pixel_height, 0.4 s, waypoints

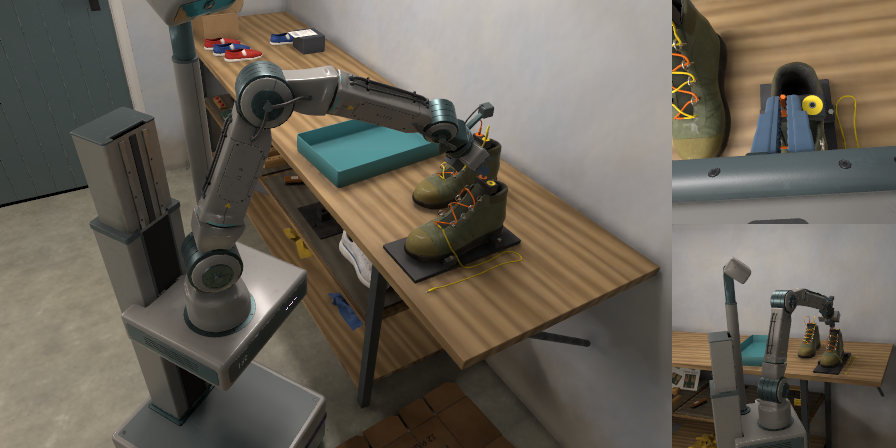R 362 612 984, 62 70 34, 48 1 -88, 5. Base. Camera 820, 2 62 78, 100 -4 0

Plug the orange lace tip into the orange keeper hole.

R480171200499500500495 B500500500
